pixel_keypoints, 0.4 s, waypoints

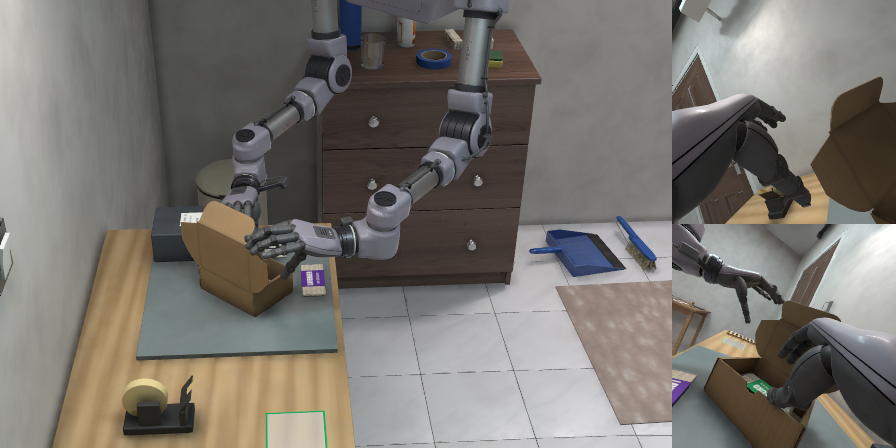R -187 39 2085, 9 97 -21, -18 -19 -96, 47, tips 15 16 124, 23 78 125, 5 79 125, -14 79 122, -35 79 110. L -130 66 1873, -81 56 16, 52 57 64, 96, tips 15 13 123, 26 -106 124, 5 -106 125, -16 -106 122, -40 -102 103. Base. Camera 1261, 0 -84 -54

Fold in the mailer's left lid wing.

R410448502418533506408523498t497484499m500499500r500500500l500500500 L466500504434575504399527504t500499500i500500500m500500500 B500500500
